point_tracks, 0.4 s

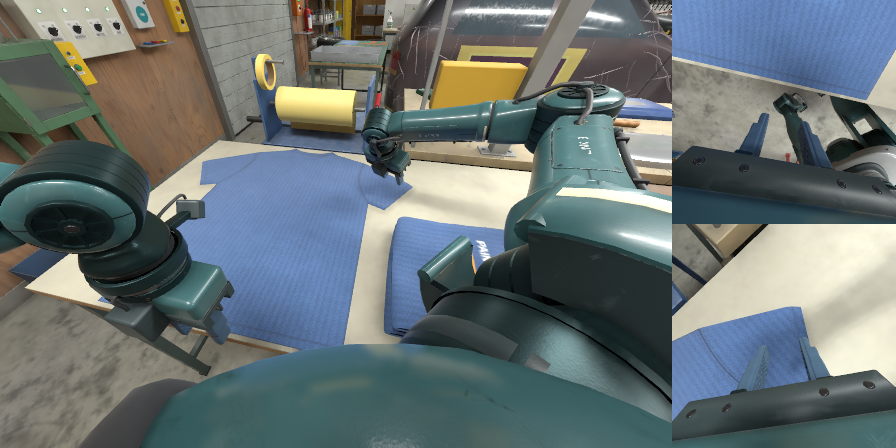R 168 -140 666, 37 33 87, 71 50 -49, 42. L -174 136 293, -2 74 67, 98 16 -15, 42. Base. Head -38 45. Camera 1249, 0 -71 -71
0: (384.2, 151.4, 0.562)
1: (382.8, 171.9, 0.681)
2: (400.4, 180.2, 0.651)
10: (154.4, 272.5, 0.213)
11: (223.4, 332.7, 0.288)
12: (181.6, 321.9, 0.298)
base: (0.000, 0.000, 0.000)
head: (-0.662, 0.784)

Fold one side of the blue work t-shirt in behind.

0: (384.3, 151.4, 0.562)
1: (382.9, 171.9, 0.681)
2: (400.5, 180.2, 0.650)
10: (246.5, 278.1, 0.250)
11: (285.8, 331.5, 0.324)
12: (246.7, 321.9, 0.333)
